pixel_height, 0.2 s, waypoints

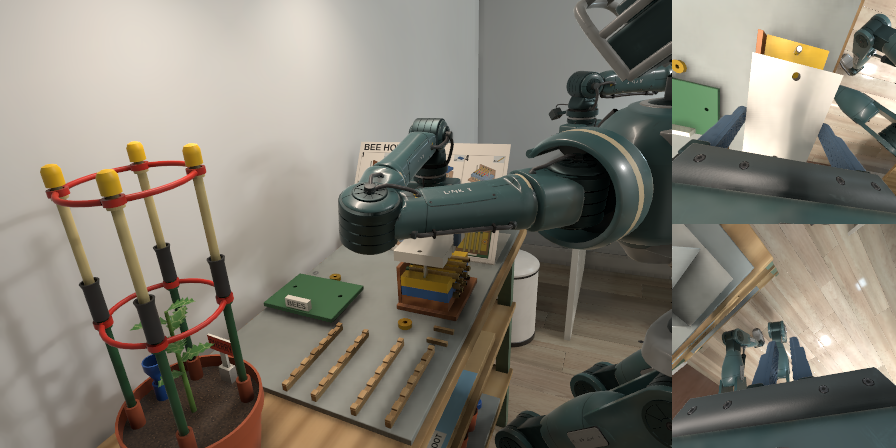R 573 372 1133, -1 100 -1, 84 1 54, 18. L 155 396 873, -1 100 1, 87 2 -50, 100. Base. Camera 566, -4 37 93, 99 11 0

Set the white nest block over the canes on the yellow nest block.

R576169194 L432231171500499500490 B500500500
